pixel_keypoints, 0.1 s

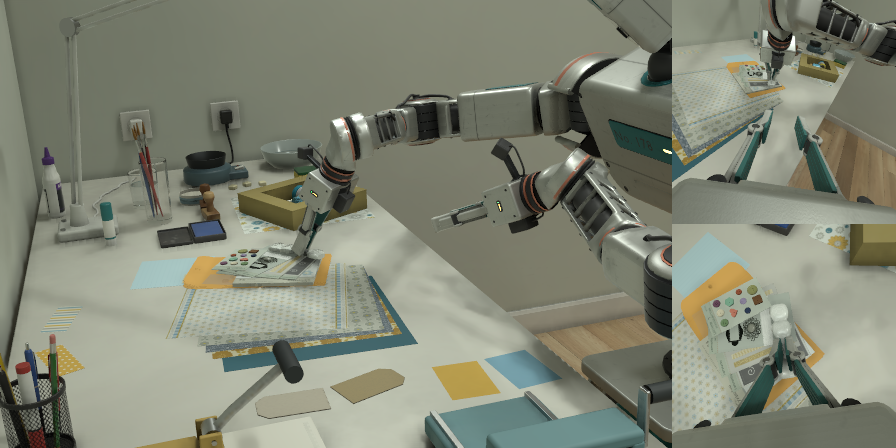R -67 42 1694, -36 75 55, 56 -29 78, 6. L 200 -8 1474, -61 21 76, 72 -25 65, 40. Camera 605, -6 -95 -31

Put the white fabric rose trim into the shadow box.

R486439494460513493469506496 L666467500
